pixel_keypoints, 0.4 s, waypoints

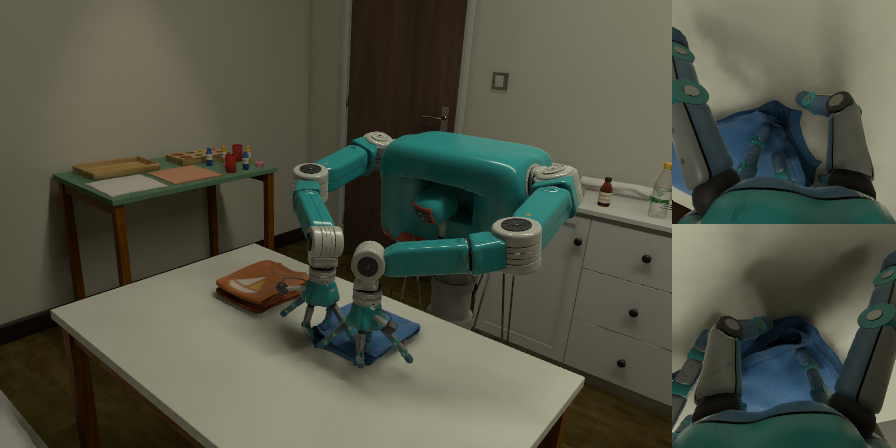R -42 243 1221, -9 96 27, 52 -19 83, 38, tips 0 -24 123, 96 0 108, 0 27 123, -96 0 109. L 58 280 1131, -4 96 26, -26 25 -93, 40, tips 0 25 123, 96 0 109, 0 -28 123, -95 0 110. Base. Camera 655, 3 -94 -33

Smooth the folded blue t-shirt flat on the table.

R483587494471667494487652498t500499500i501500500m500504501r501500501 L528621493522710493529687498t500500500i501500499m500498501r499500499 B500500501
